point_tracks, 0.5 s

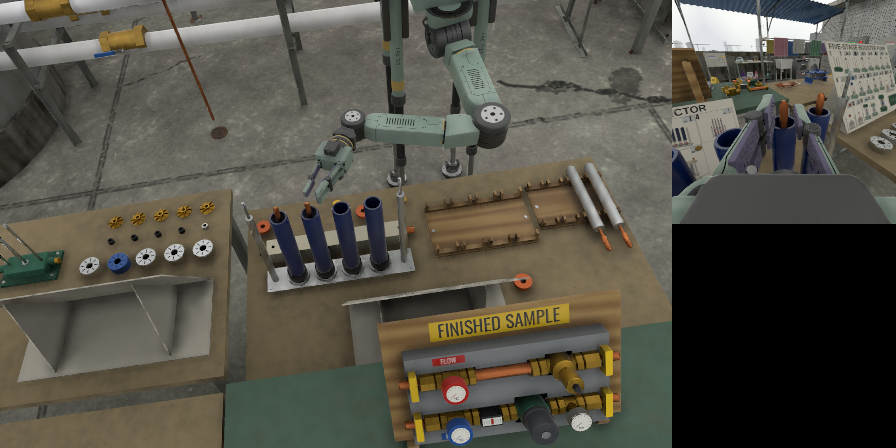R -54 -82 1326, -41 76 -50, -90 -26 35, 24. Base. Camera 2007, -13 -59 -79
0: (333.3, 156.7, 1.387)
1: (321.3, 192.4, 1.319)
2: (305.6, 188.2, 1.334)
base: (0.000, 0.000, 0.000)

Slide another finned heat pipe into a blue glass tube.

0: (357.0, 139.4, 1.361)
1: (353.4, 181.3, 1.309)
2: (332.8, 177.5, 1.325)
